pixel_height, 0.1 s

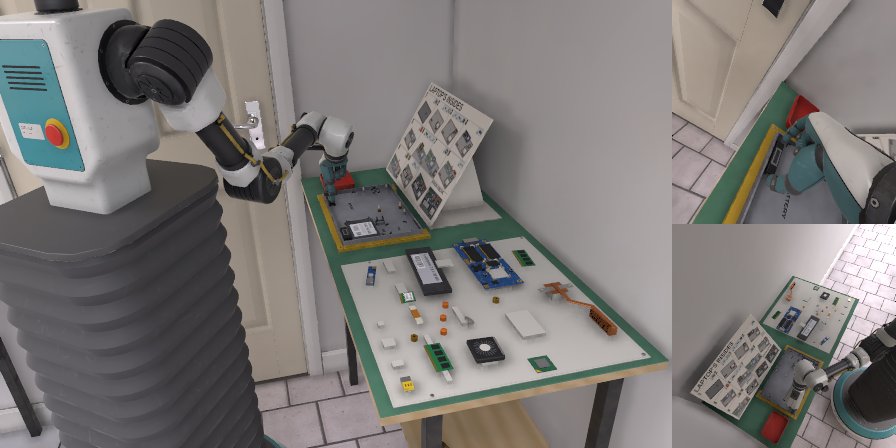R -61 606 1370, -1 100 -1, -17 1 98, 39, tips 14 10 125, 15 83 125, 6 44 68, -10 41 60, -21 41 55. Base. Camera 642, -3 46 89, 100 7 0

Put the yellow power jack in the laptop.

R330184061500504500501t501500500i500500500m500500504r500499503l500500502 B500500500
